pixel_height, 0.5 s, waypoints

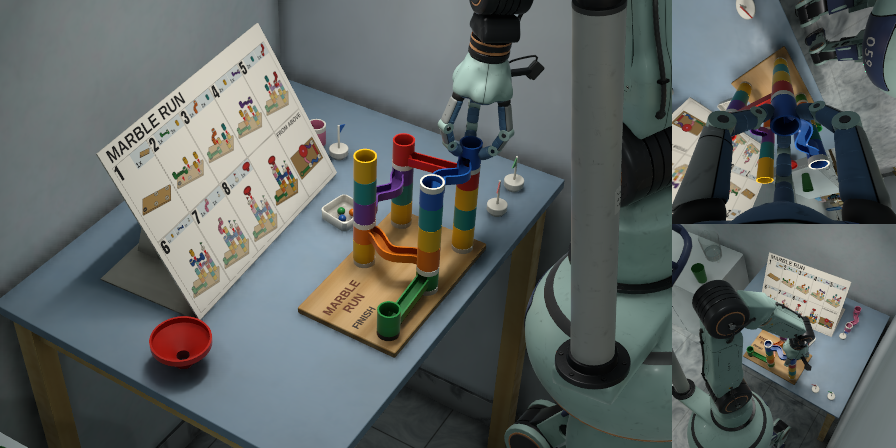R 195 986 1343, -11 99 -11, -7 -12 -99, 28, tips 0 -21 146, 20 12 146, -19 11 146. Base. Camera 1202, -1 65 76, 100 1 0

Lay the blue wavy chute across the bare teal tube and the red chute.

R470144216500500501522t500488500i510505501m490506501 B500500500
